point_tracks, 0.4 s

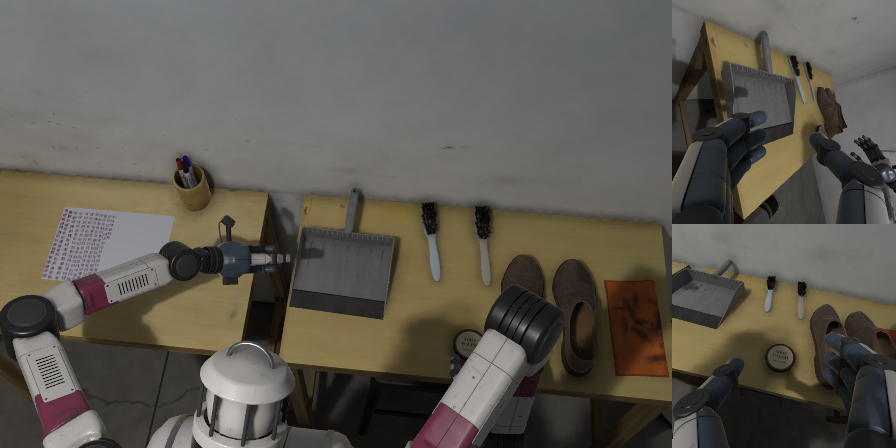R 306 278 1626, 1 -45 89, 97 -20 -11, 92, tips 0 -56 145, 23 54 147, 0 54 147, -23 54 147. L -135 78 1734, 81 1 59, 59 -5 -81, 49, tips 0 39 145, 23 -28 147, 0 -28 147, -23 -28 147. Camera 2479, -3 -49 -87
0: (490.6, 392.2, 1.519)
1: (454.3, 360.0, 1.632)
2: (507.3, 350.2, 1.619)
3: (0.000, -0.056, 0.145)
4: (0.023, 0.054, 0.147)
5: (0.000, 0.054, 0.147)
6: (-0.023, 0.054, 0.147)
10: (227.2, 258.9, 1.663)
11: (283.1, 257.7, 1.706)
12: (266.9, 258.1, 1.762)
13: (0.000, 0.039, 0.145)
14: (0.023, -0.028, 0.147)
15: (0.000, -0.028, 0.147)
16: (-0.023, -0.028, 0.147)

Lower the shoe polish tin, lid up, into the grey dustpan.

0: (477.4, 381.6, 1.596)
1: (446.9, 353.4, 1.715)
2: (498.3, 346.1, 1.697)
3: (0.000, -0.057, 0.145)
4: (0.023, 0.055, 0.147)
5: (0.000, 0.055, 0.147)
6: (-0.023, 0.055, 0.147)
10: (248.3, 239.6, 1.739)
11: (300.3, 241.7, 1.782)
12: (288.6, 246.7, 1.825)
13: (0.000, 0.031, 0.145)
14: (0.023, -0.027, 0.146)
15: (0.000, -0.027, 0.146)
16: (-0.023, -0.027, 0.146)
